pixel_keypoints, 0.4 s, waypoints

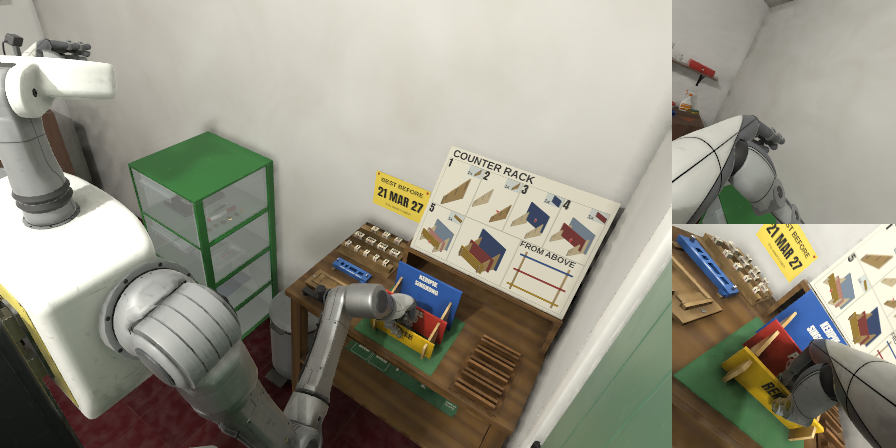R 171 276 1143, 24 82 52, 60 -54 59, 6, tips 16 38 134, 26 60 136, 7 61 135, -11 47 60. L -577 -378 1024, 73 -4 69, 51 70 -50, 104, tips 9 10 133, 25 -112 135, 6 -113 135, -11 -113 131. Base. Camera 947, 5 -79 -61

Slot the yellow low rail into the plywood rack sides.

R557595485561653484568640488t500498500i500505500m500504500r500499506 L193241500261279500249239500 B500500500
